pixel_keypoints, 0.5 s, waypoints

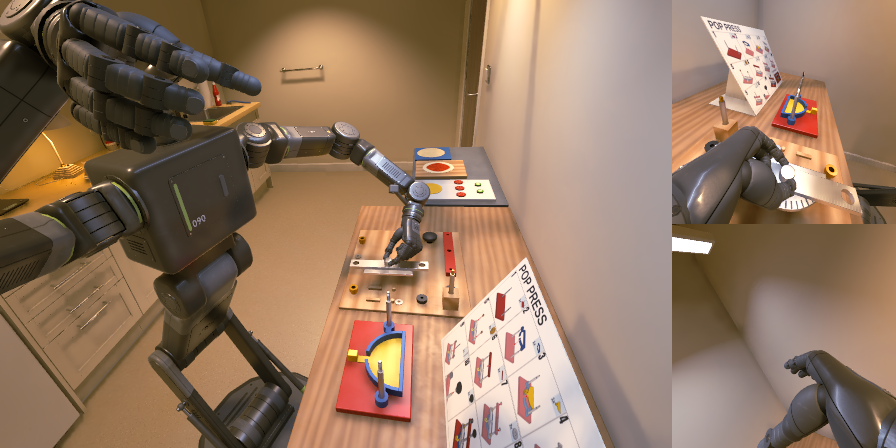R -80 -99 247, 95 32 6, -6 34 -94, 96, tips 15 -12 123, 21 106 124, 4 106 125, -13 107 122, -28 104 102. L 158 104 1041, -60 78 20, -31 -46 83, 9, tips 15 -31 124, 15 -63 125, 7 -45 62, -10 -42 56, -22 -42 51. Base. Camera 716, -10 -86 -50

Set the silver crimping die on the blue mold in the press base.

R219198499412291500349281499 L577493491550540480553545488t502485495i502514496m500501501r500500500l500500500 B500500500
